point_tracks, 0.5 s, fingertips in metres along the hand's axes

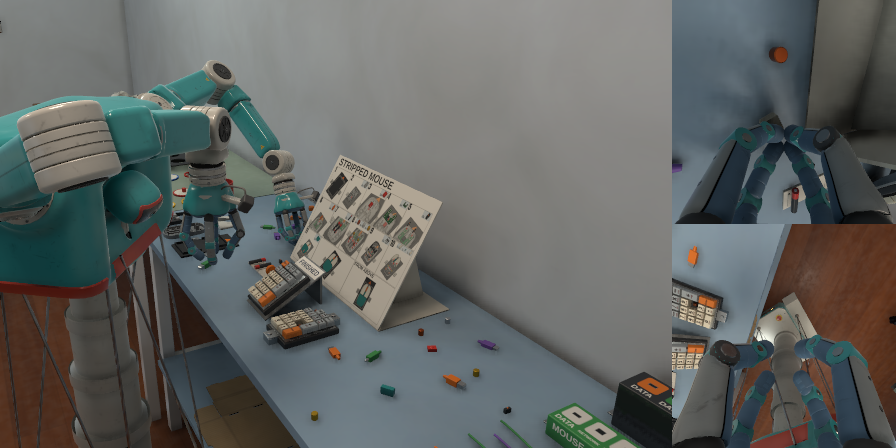R -207 48 1073, 0 93 36, -99 4 -11, 29, tips 0 -21 123, 22 0 123, 0 21 123, -21 0 123. L -108 41 1717, 22 97 -2, 94 -22 -28, 5, tips 0 9 123, 9 0 124, 0 -9 123, -9 0 123. Base. Camera 702, 1 -93 -37
0: (207.4, 183.8, 1.029)
1: (227.2, 250.9, 1.075)
2: (197.7, 252.3, 1.070)
3 thumb: (0.000, -0.021, 0.123)
4 index: (0.022, 0.000, 0.123)
5 middle: (0.000, 0.021, 0.123)
6 ring: (-0.021, 0.000, 0.123)
10: (285.4, 195.1, 1.719)
11: (299.5, 237.3, 1.713)
12: (291.1, 239.3, 1.720)
13 thumb: (0.000, 0.009, 0.123)
14 index: (0.009, 0.000, 0.124)
15 middle: (0.000, -0.009, 0.123)
16 ring: (-0.009, 0.000, 0.123)
base: (0.000, 0.000, 0.000)

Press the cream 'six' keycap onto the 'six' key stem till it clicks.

0: (207.3, 183.8, 1.030)
1: (227.1, 250.9, 1.075)
2: (197.7, 252.3, 1.070)
4 index: (0.021, 0.000, 0.123)
5 middle: (0.000, 0.022, 0.123)
10: (283.2, 196.7, 1.727)
11: (297.3, 238.7, 1.722)
12: (289.0, 240.6, 1.729)
14 index: (0.009, 0.000, 0.123)
